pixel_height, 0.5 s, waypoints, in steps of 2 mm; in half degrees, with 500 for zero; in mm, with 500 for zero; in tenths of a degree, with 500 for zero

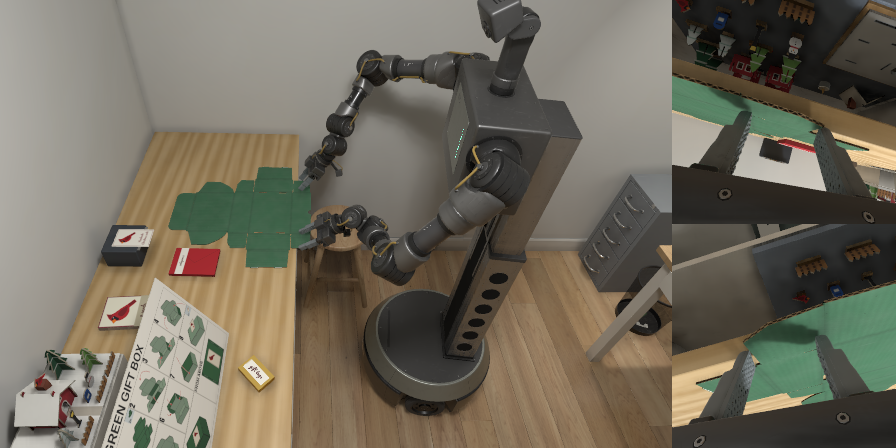R -73 1154 1369, -57 82 -7, 3 -7 -100, 59. L -55 1158 1067, -82 58 0, 5 8 -100, 60. Base. Camera 1976, 4 71 70, 100 -5 0

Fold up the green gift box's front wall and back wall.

R303170441481488490515 L314236418471524523510 B500500500
